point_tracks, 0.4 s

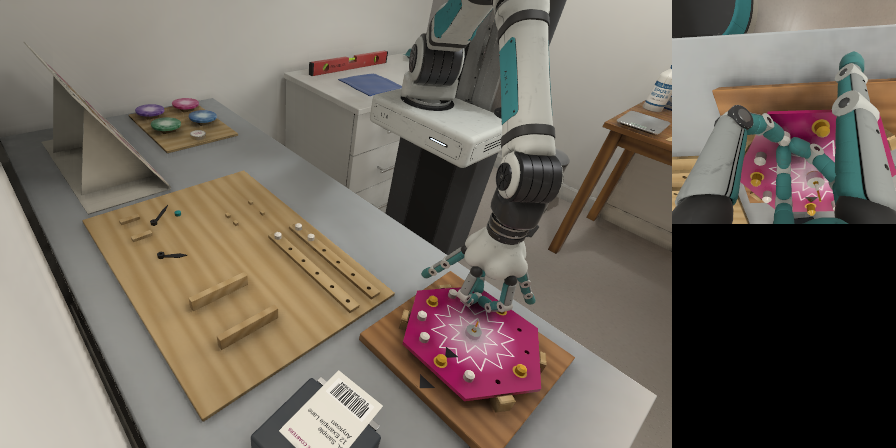R 255 133 734, -8 79 60, -27 57 -78, 12, tips 0 -14 133, 95 -31 143, 8 12 133, -9 11 134, -94 -30 144. Base. Camera 1378, 8 -79 -60
0: (497.8, 246.3, 0.661)
1: (476.2, 290.4, 0.746)
2: (476.1, 302.9, 0.721)
3: (0.000, -0.014, 0.133)
4: (0.095, -0.031, 0.143)
5: (0.008, 0.012, 0.133)
6: (-0.009, 0.011, 0.134)
7: (-0.094, -0.030, 0.144)
base: (0.000, 0.000, 0.000)

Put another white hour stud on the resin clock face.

0: (498.2, 245.5, 0.660)
1: (476.4, 287.6, 0.750)
2: (476.4, 304.5, 0.716)
3: (0.000, -0.020, 0.132)
4: (0.102, -0.033, 0.139)
5: (0.012, 0.017, 0.133)
6: (-0.012, 0.017, 0.133)
7: (-0.102, -0.033, 0.138)
